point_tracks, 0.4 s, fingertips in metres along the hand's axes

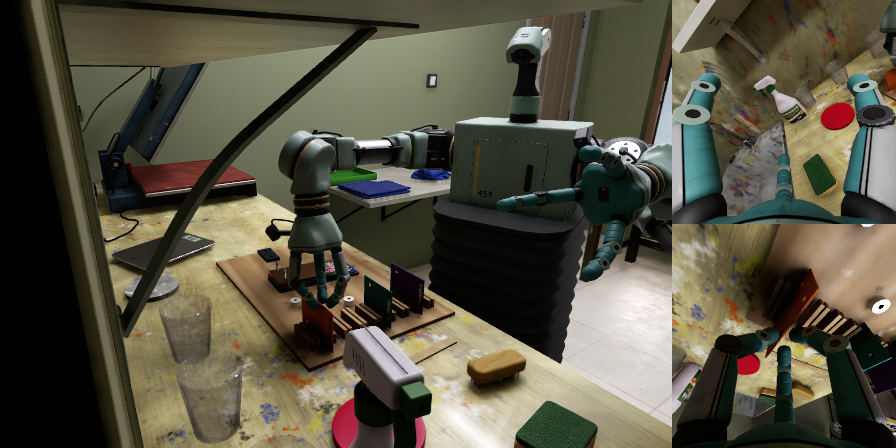R -24 128 731, 9 98 17, 86 -17 48, 15, tips 0 -16 147, 13 8 147, -14 8 146. L 281 -16 535, -88 24 -41, -45 -13 88, 142, tips 0 82 147, 71 -41 147, -71 -41 147. Base. Camera 445, -1 -95 -32
0: (313.6, 229.4, 0.710)
1: (311.7, 300.4, 0.722)
2: (329.8, 295.2, 0.739)
3 thumb: (0.000, -0.016, 0.147)
4 index: (0.013, 0.008, 0.147)
5 middle: (-0.014, 0.008, 0.146)
10: (616.2, 190.6, 0.585)
11: (506.3, 204.1, 0.607)
12: (626.2, 217.9, 0.464)
13 thumb: (0.000, 0.082, 0.147)
14 index: (0.071, -0.041, 0.147)
15 middle: (-0.071, -0.041, 0.147)
base: (0.000, 0.000, 0.000)

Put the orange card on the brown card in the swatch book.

0: (313.4, 234.4, 0.713)
1: (311.7, 305.0, 0.726)
2: (329.2, 299.9, 0.742)
3 thumb: (0.000, -0.013, 0.147)
4 index: (0.012, 0.007, 0.147)
5 middle: (-0.012, 0.007, 0.146)
10: (616.1, 190.7, 0.585)
11: (506.3, 204.2, 0.607)
12: (626.2, 217.7, 0.464)
